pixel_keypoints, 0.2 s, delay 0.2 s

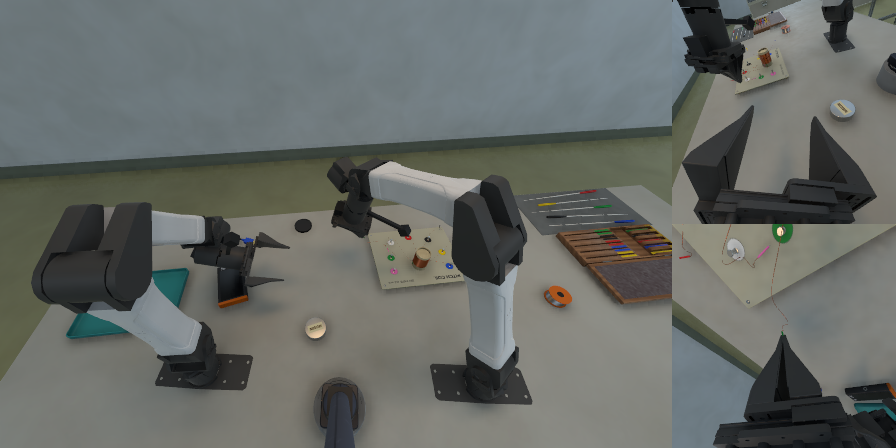R 74 32 741, -15 48 87, -24 83 -50, 1. L -128 93 617, 94 21 26, -12 95 -30, 75. Camera 645, 0 -68 -73

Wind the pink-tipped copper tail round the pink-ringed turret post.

R528494484516521484515527490 L393543500442587500449528500
